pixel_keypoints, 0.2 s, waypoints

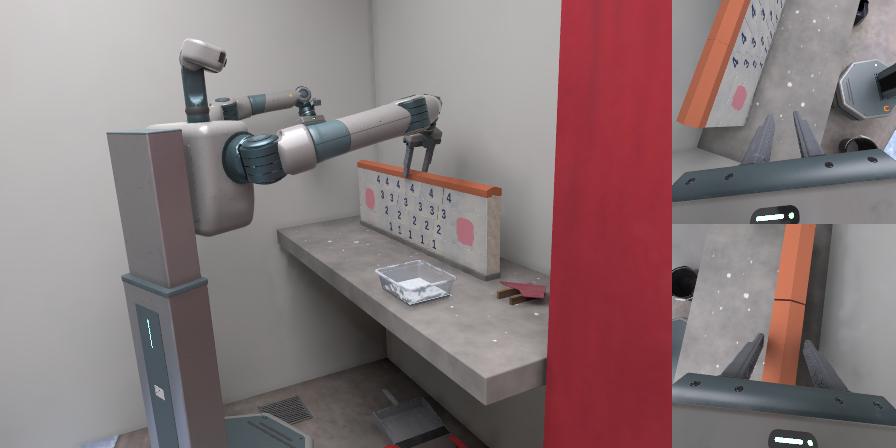R 290 -191 1899, -10 80 59, 91 -17 38, 70. L -51 -284 2129, 36 93 -4, -66 23 -71, 34. Base. Camera 592, -6 -97 -25

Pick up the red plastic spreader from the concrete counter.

R587361486565409483595404490 L476355500482397500491394500 B500500500
